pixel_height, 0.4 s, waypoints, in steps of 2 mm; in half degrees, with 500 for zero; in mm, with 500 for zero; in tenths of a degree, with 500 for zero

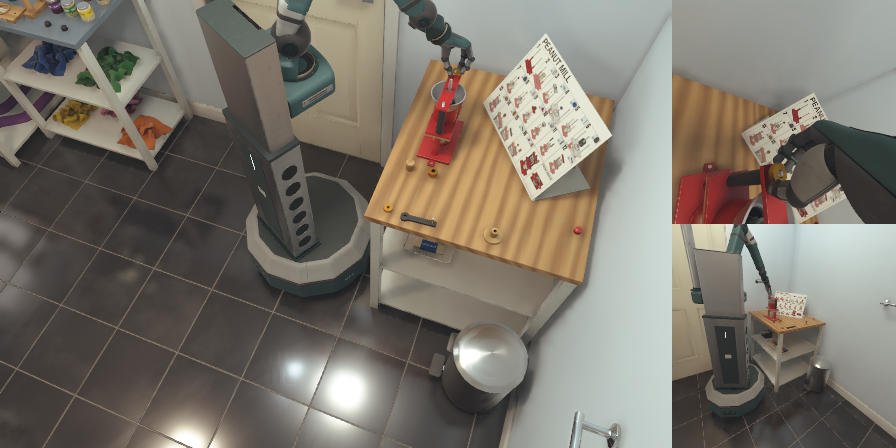R 297 1119 1188, 7 97 -24, 94 2 34, 20, tips 12 29 124, 24 64 125, 5 64 125. Base. Camera 2125, -5 86 51, 100 6 0

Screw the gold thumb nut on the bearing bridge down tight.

R455069503520529505485t508538481i496481493m500480491 B500500500
